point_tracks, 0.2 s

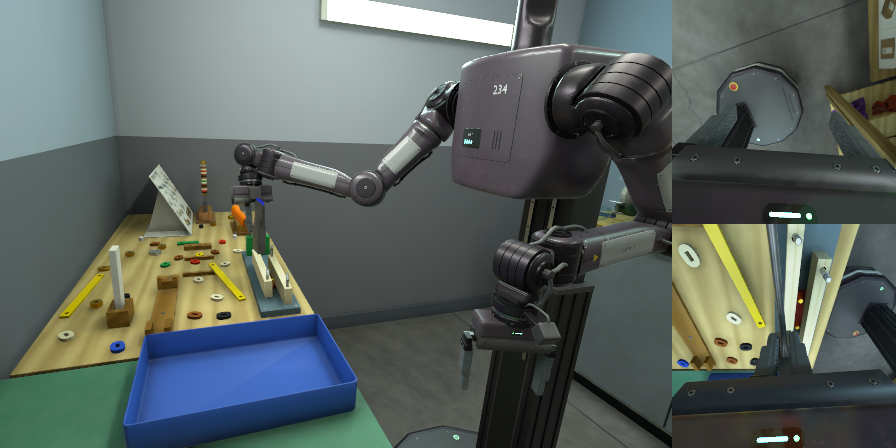R -235 11 1092, 8 100 -1, 90 -7 44, 12. L 273 263 627, -5 96 26, -100 -6 5, 110. Base. Camera 1252, 5 -97 -26
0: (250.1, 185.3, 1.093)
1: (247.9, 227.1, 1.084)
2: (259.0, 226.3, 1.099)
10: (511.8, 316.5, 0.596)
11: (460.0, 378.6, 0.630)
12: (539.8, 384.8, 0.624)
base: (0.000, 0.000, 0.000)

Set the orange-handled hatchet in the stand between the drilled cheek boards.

0: (250.0, 184.1, 1.092)
1: (250.0, 225.8, 1.086)
2: (256.9, 225.2, 1.095)
10: (512.0, 316.7, 0.596)
11: (460.2, 378.9, 0.630)
12: (540.1, 385.1, 0.624)
base: (-0.008, 0.041, -0.085)
